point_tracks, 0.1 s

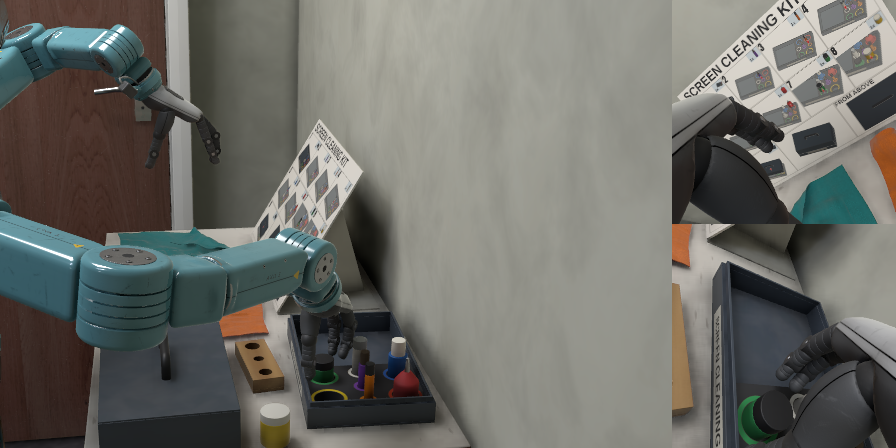R -17 194 1311, -5 94 35, 47 -29 84, 62, tips 15 8 124, 21 85 126, 4 85 125. L -275 -116 1639, -3 94 33, -92 11 -39, 96, tips 15 12 123, 21 -106 124, 4 -106 125. Base. Camera 665, 3 -94 -33
0: (327.1, 281.6, 1.269)
1: (308.9, 369.8, 1.277)
2: (336.2, 346.4, 1.345)
3: (0.015, 0.008, 0.124)
4: (0.021, 0.085, 0.126)
5: (0.004, 0.085, 0.125)
10: (180.1, 92.4, 1.600)
11: (149.7, 161.1, 1.617)
12: (213.1, 156.1, 1.661)
13: (0.015, 0.012, 0.123)
14: (0.021, -0.106, 0.124)
15: (0.004, -0.106, 0.125)
base: (0.000, 0.000, 0.000)

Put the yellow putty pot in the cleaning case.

0: (327.3, 277.3, 1.267)
1: (308.8, 365.8, 1.274)
2: (336.5, 342.3, 1.343)
3: (0.016, 0.007, 0.124)
4: (0.021, 0.085, 0.125)
10: (180.0, 92.6, 1.600)
11: (149.7, 161.3, 1.617)
12: (213.0, 156.3, 1.662)
